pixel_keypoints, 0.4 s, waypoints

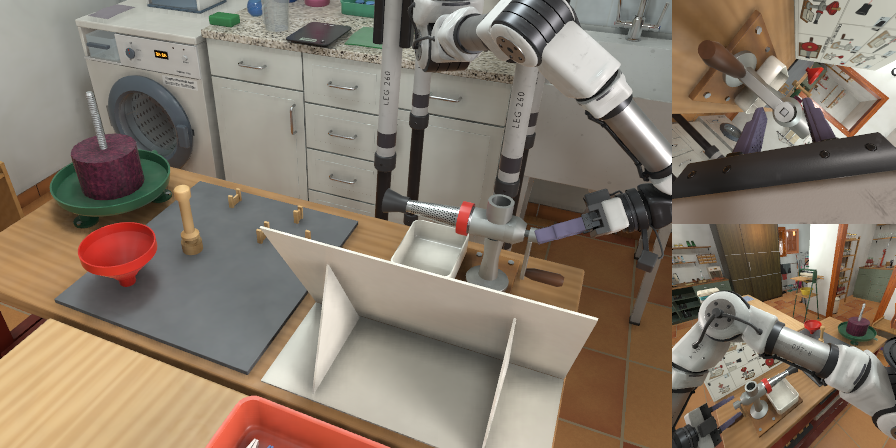R 342 19 969, -91 29 30, -33 -7 -94, 48. Base. Camera 1558, -1 -81 -58

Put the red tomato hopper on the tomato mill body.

R794463479717502485716499485 B500500500
